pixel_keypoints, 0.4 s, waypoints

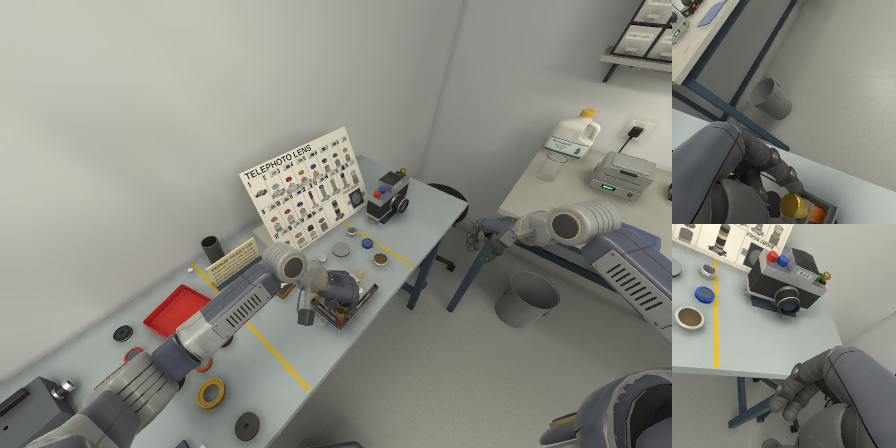R 345 68 651, 0 70 71, -28 -68 68, 21, tips 14 29 124, 23 64 125, 7 65 125, -10 40 66, -21 39 60. L 15 214 671, 0 71 71, -98 13 -13, 4, tips 6 -31 125, 24 -57 126, 7 -45 71, -9 -41 63, -22 -40 57. Base. Camera 701, 0 -71 -71

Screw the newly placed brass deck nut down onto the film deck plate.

R663487500t500500500i500500501m500500500r500500500l500501499 L506588501502628501509626500t493499500i506500500m500500500r500500500l500500500 B500500500
